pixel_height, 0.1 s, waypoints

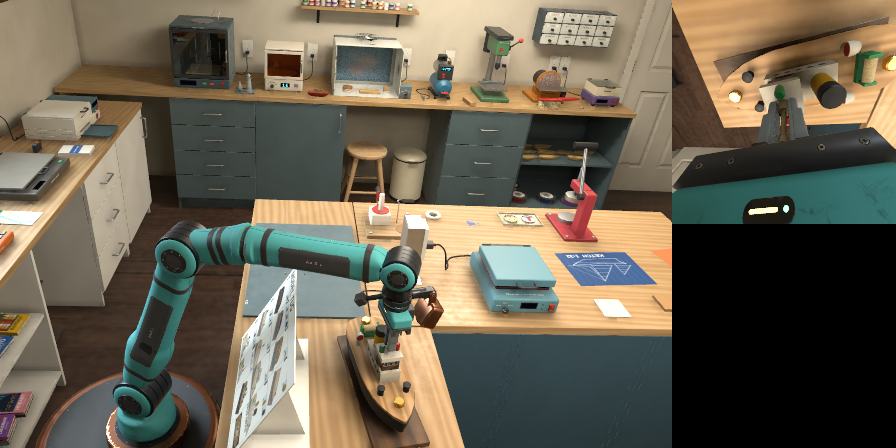R 192 933 1022, 0 100 0, -23 0 97, 13. Base. Camera 1127, 3 51 86, 100 -6 0

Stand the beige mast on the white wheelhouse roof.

R389344188500500500496 B500500500
